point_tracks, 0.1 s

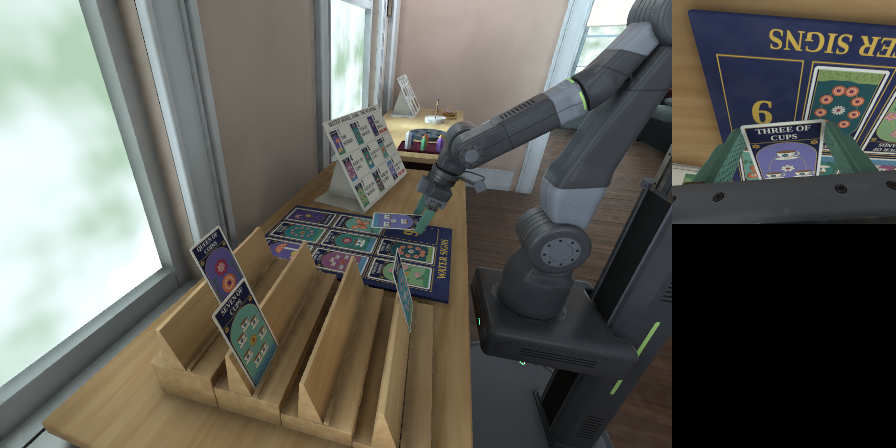R 218 -11 853, -31 78 54, -17 51 -84, 80. Base. Camera 467, 0 -88 -48
0: (440.5, 179.5, 0.788)
1: (417.5, 209.6, 0.895)
2: (419.1, 228.7, 0.811)
base: (0.000, 0.000, 0.000)

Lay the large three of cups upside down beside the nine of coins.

0: (448.6, 185.5, 0.810)
1: (428.5, 215.5, 0.915)
2: (426.2, 232.3, 0.834)
